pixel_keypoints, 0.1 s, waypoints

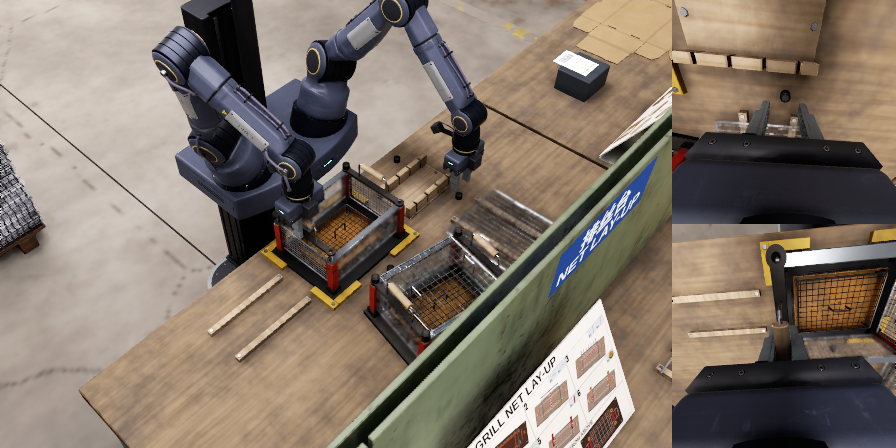R -78 13 1687, 4 67 74, 69 -55 47, 15. L 330 -112 1913, 4 66 75, 70 -55 46, 40. Base. Camera 1430, -4 -66 -75

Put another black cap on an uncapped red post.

R462458506464515507469507503 L627386500629427500616444501 B501500500
